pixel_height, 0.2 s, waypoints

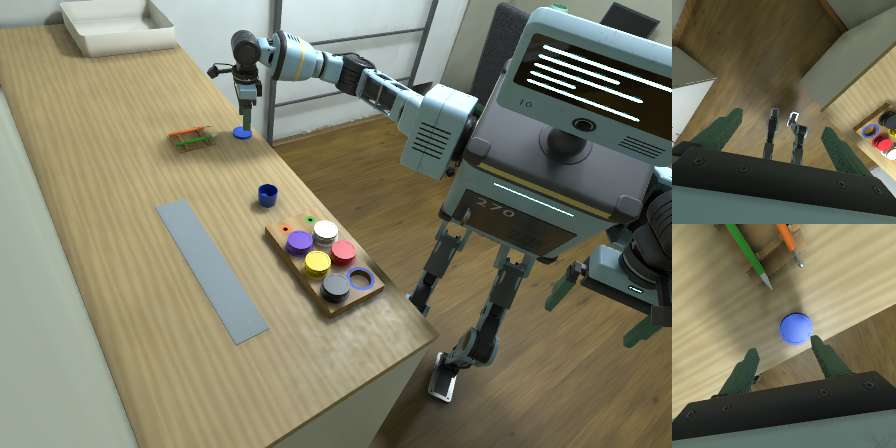R -152 721 1123, 1 100 -1, -28 1 96, 72. L 477 510 373, 0 100 0, -90 0 44, 110. Base. Camera 791, 11 70 71, 99 -16 0

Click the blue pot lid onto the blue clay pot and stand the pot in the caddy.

R242117059501502501500 B500500500
